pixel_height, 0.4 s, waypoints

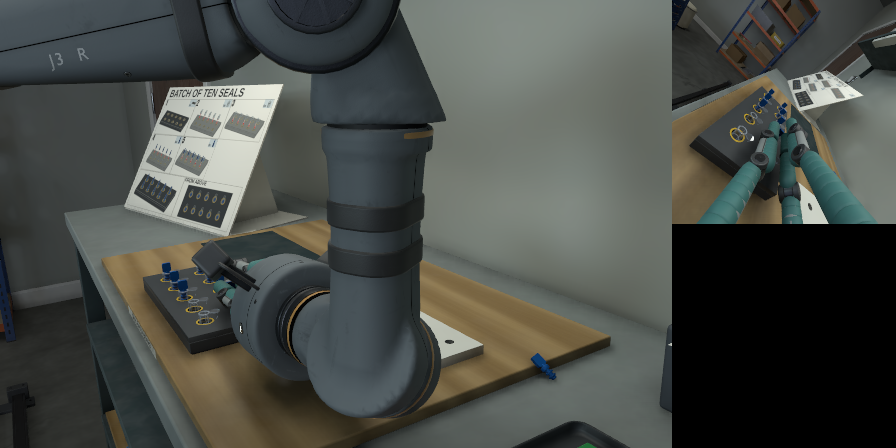R -125 219 617, -49 11 87, -5 -99 9, 13. Base. Camera 278, -1 25 97, 100 4 0

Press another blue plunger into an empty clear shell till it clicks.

R232287050498500499510
